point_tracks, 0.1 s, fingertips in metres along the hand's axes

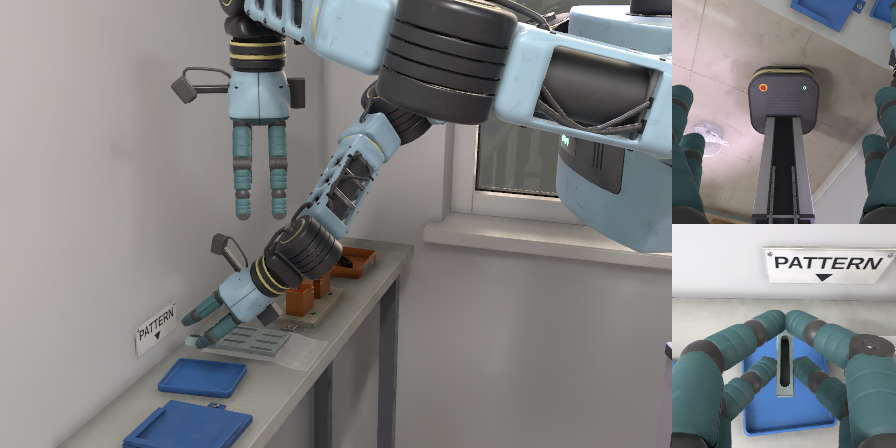R -198 150 1274, -74 54 41, 30 -29 91, 0, tips 19 -6 131, 19 8 131, -19 13 131, -19 -12 131. L -82 -37 967, 0 95 30, -8 -30 95, 112, tips 19 66 131, 19 -66 131, -19 -66 131, -19 66 131. Base. Camera 618, 1 -95 -30
0: (256.4, 284.1, 1.225)
1: (195.6, 328.9, 1.265)
2: (201.7, 323.5, 1.283)
3 thumb: (0.019, -0.006, 0.131)
4 index: (0.019, 0.008, 0.131)
5 middle: (-0.019, 0.013, 0.131)
6 ring: (-0.019, -0.012, 0.131)
10: (257.6, 80.1, 0.931)
11: (260.2, 174.5, 1.030)
12: (260.0, 206.3, 0.904)
13 thumb: (0.019, 0.066, 0.131)
14 index: (0.019, -0.066, 0.131)
15 middle: (-0.019, -0.066, 0.131)
16 ring: (-0.019, 0.066, 0.131)
base: (0.000, 0.000, 0.000)

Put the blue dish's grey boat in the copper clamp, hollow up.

0: (257.2, 281.6, 1.225)
1: (196.7, 326.1, 1.267)
2: (203.0, 320.7, 1.285)
3 thumb: (0.019, -0.003, 0.130)
4 index: (0.019, 0.004, 0.129)
5 middle: (-0.019, 0.007, 0.129)
6 ring: (-0.019, -0.006, 0.129)
10: (257.7, 80.2, 0.931)
11: (260.3, 174.5, 1.029)
12: (260.1, 206.4, 0.904)
